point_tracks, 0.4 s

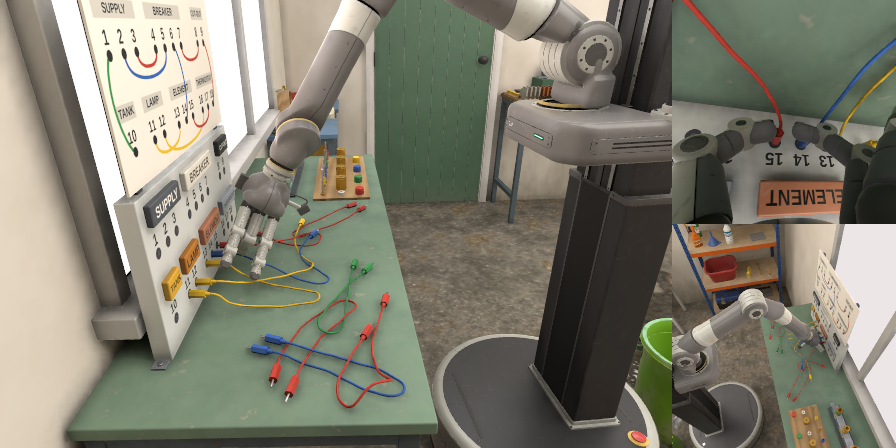R -213 49 959, -49 84 23, 20 37 -91, 16, tips 0 -21 157, 30 124 158, 0 19 160, -30 124 157. Camera 479, -4 -91 -41
0: (262.0, 198.3, 0.931)
1: (237.1, 242.1, 0.976)
2: (237.1, 249.1, 0.942)
3: (0.000, -0.021, 0.157)
4: (0.030, 0.124, 0.158)
5: (0.000, 0.019, 0.160)
6: (-0.030, 0.124, 0.157)

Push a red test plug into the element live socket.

0: (263.5, 199.4, 0.933)
1: (238.2, 243.6, 0.974)
2: (238.7, 250.1, 0.943)
3: (0.000, -0.018, 0.158)
4: (0.030, 0.125, 0.157)
5: (0.000, 0.016, 0.160)
6: (-0.030, 0.125, 0.157)
